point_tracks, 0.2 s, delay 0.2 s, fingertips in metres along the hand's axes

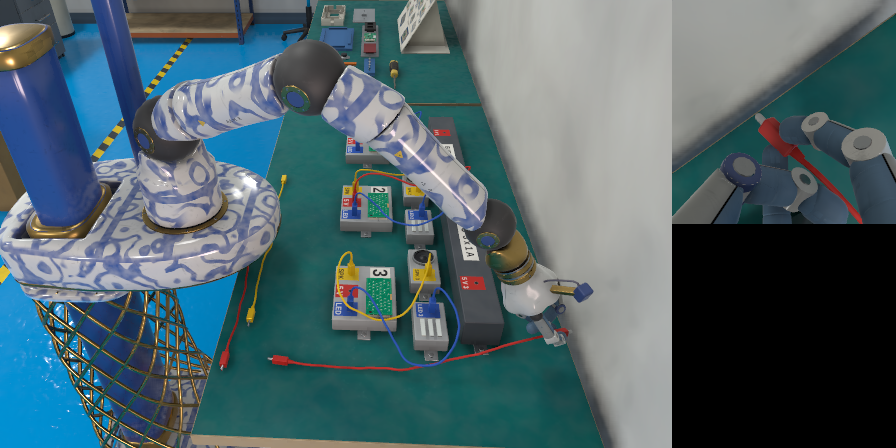R 359 177 898, 55 70 45, -79 61 2, 18, tips 0 29 102, 11 -1 144, -11 -1 144. Base. Camera 780, -2 -80 -61
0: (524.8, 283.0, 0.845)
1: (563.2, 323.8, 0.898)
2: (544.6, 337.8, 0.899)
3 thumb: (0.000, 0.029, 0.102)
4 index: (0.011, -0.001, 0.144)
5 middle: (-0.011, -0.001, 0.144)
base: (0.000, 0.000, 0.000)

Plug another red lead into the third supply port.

0: (521.2, 244.1, 0.857)
1: (547.5, 300.4, 0.903)
2: (540.4, 309.0, 0.892)
3 thumb: (0.000, 0.028, 0.101)
4 index: (-0.005, -0.003, 0.135)
5 middle: (0.005, -0.003, 0.135)
